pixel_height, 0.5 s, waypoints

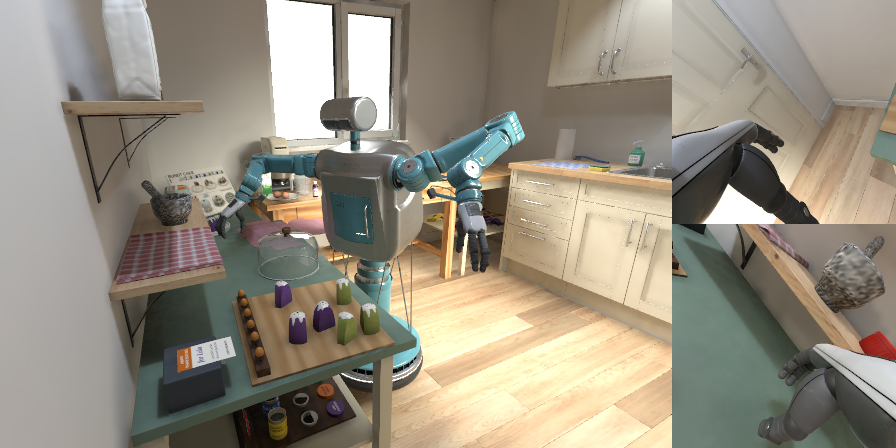R -427 436 1314, -3 100 7, -81 2 -59, 60, tips 15 10 125, 24 84 125, 6 85 126. L 326 345 803, 0 100 0, -4 0 100, 96, tips 15 12 123, 21 -106 124, 4 -106 125. Base. Camera 556, -1 30 95, 100 2 0

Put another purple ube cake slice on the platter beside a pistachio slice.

R236248120502465504501t500500500i500500501m500500500 L467256210500500500500 B500500500
